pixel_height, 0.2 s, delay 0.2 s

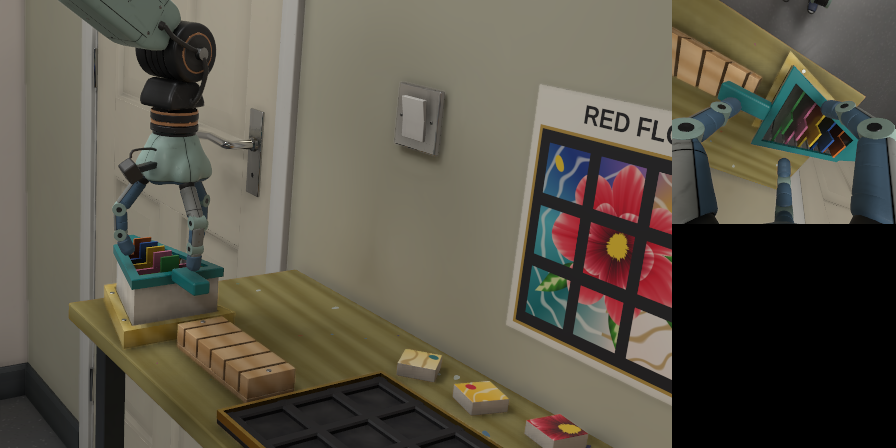R -182 378 1164, 1 100 0, -57 1 82, 99, tips 0 -61 147, 48 27 147, -49 28 147. Camera 494, 2 27 96, 100 -8 0

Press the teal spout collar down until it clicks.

R166241117500500501480t500513500i492496500m509495500
